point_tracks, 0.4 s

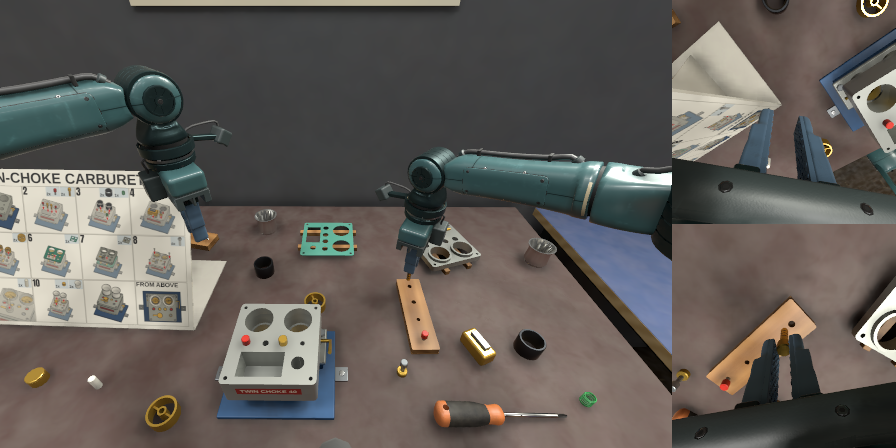R 151 80 608, -1 79 61, 49 -53 69, 12. L -230 8 499, 0 80 60, 64 46 -61, 22. Base. Head 0 37. Camera 520, 0 -80 -60
0: (421.5, 214.3, 0.535)
1: (408.0, 267.9, 0.597)
2: (413.0, 258.1, 0.620)
10: (171.6, 160.7, 0.427)
11: (200.0, 234.0, 0.487)
12: (190.9, 222.1, 0.512)
base: (0.000, 0.000, 0.000)
head: (-0.002, 0.646)

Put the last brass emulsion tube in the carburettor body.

0: (388.3, 203.1, 0.458)
1: (377.1, 265.6, 0.520)
2: (383.5, 255.5, 0.540)
10: (171.5, 160.8, 0.427)
11: (200.0, 234.2, 0.487)
12: (190.8, 222.2, 0.512)
